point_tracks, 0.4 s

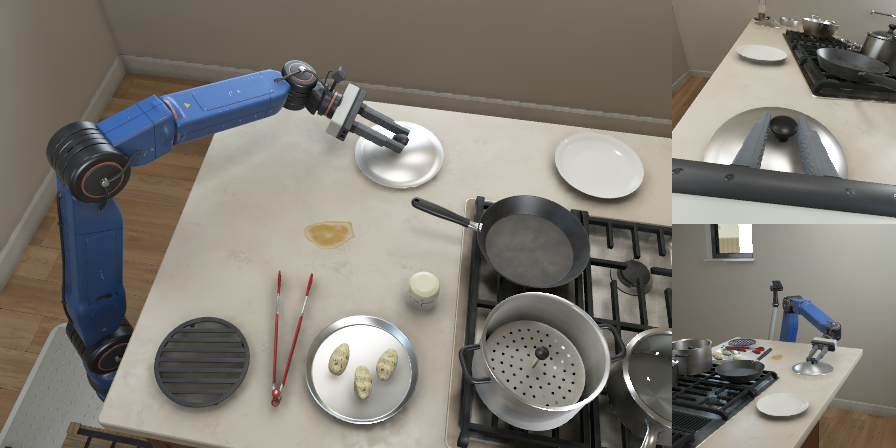R 151 -196 1419, 89 44 9, -33 77 -54, 38. Camera 2017, -1 -57 -82
0: (353.9, 115.4, 1.409)
1: (403.1, 130.4, 1.435)
2: (396.3, 147.9, 1.403)

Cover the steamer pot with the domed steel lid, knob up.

0: (354.1, 108.6, 1.388)
1: (401.9, 129.4, 1.403)
2: (399.3, 135.8, 1.392)
